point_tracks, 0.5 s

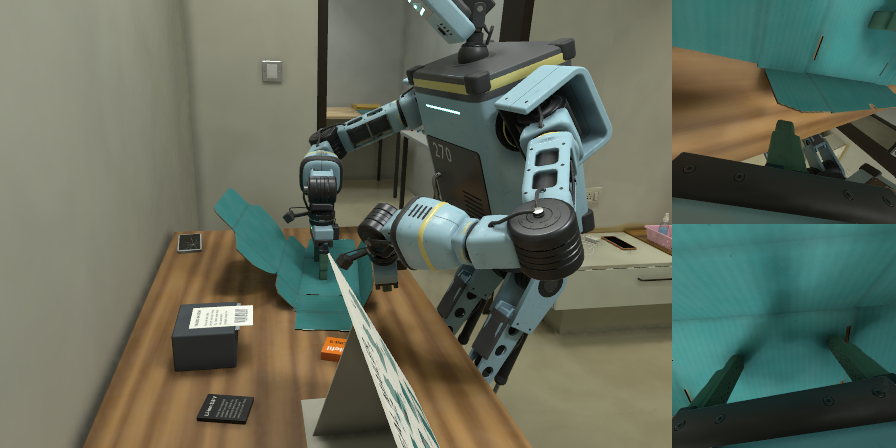R -41 111 1327, -3 95 32, -15 -33 93, 108. L 114 137 1120, 13 63 76, -1 -77 64, 0. Base. Camera 1333, 2 -94 -33
0: (320.4, 221.9, 1.288)
1: (322.5, 275.0, 1.268)
2: (316.7, 255.5, 1.387)
10: (382.8, 252.9, 1.028)
11: (385.6, 280.7, 1.126)
12: (386.3, 288.3, 1.113)
base: (0.000, 0.000, 0.000)

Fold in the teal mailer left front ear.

0: (320.8, 225.4, 1.292)
1: (323.3, 278.4, 1.272)
2: (317.1, 258.7, 1.391)
10: (377.9, 261.8, 1.038)
11: (380.4, 288.3, 1.137)
12: (381.7, 295.8, 1.124)
